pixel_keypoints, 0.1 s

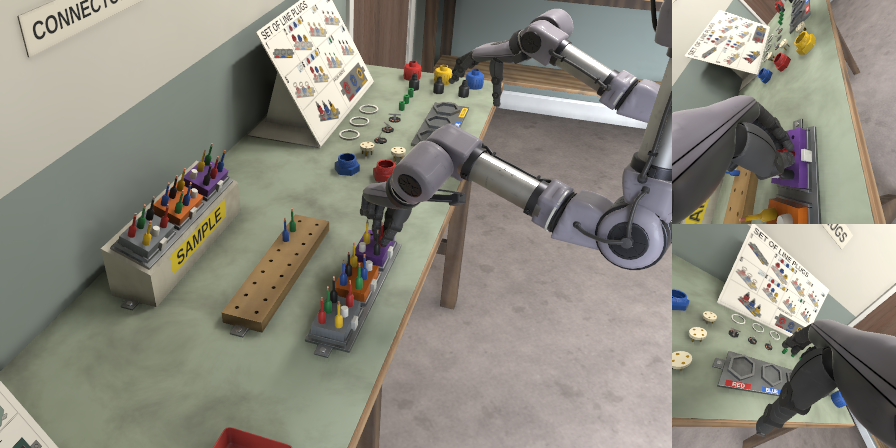R 321 -309 1605, -19 73 65, -74 -54 40, 96, tips 15 -12 123, 26 105 124, 5 106 125, -16 106 122, -40 102 103. L 88 24 1279, -22 83 52, 18 56 -81, 1, tips 14 -38 123, 21 -53 124, 5 -55 125, -12 -43 55, -28 -40 51. Base. Camera 786, 0 -83 -56

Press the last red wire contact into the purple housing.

R656227500 L563430500547518501545511498t505468483i499514494m500519490r500500500l500500500 B500500500
